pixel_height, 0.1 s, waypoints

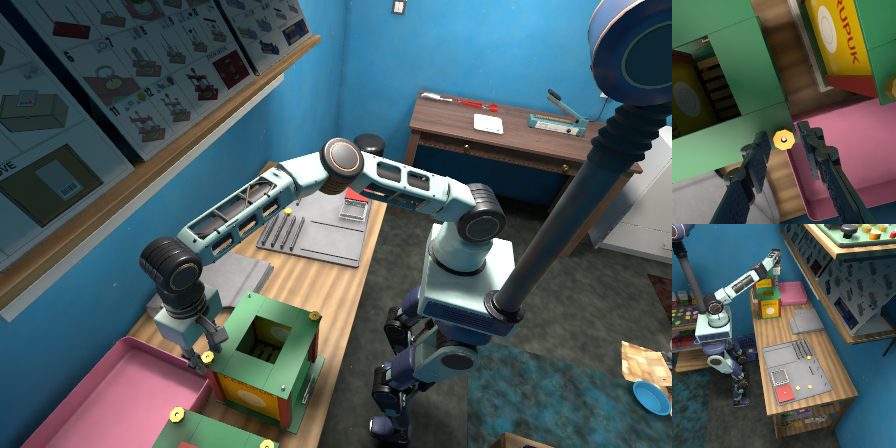R -217 692 328, 0 100 -1, -39 -1 -92, 37. Base. Camera 928, 5 68 73, 100 -7 0

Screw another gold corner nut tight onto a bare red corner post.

R205352242500500500500 B500500500
